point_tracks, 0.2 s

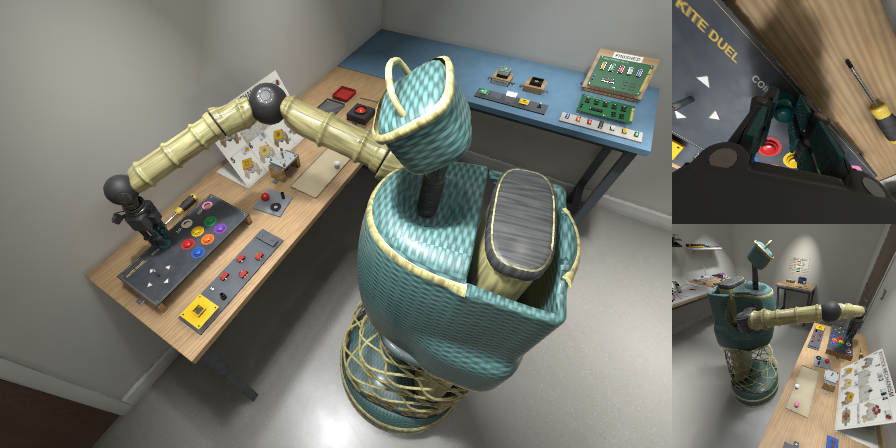R -591 45 1138, 6 61 79, 5 -79 61, 24. Base. Camera 980, -5 -61 -79
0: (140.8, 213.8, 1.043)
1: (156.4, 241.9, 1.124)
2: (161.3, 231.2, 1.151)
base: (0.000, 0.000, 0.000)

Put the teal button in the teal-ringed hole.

0: (141.7, 215.1, 1.047)
1: (158.6, 240.0, 1.135)
2: (160.8, 235.2, 1.147)
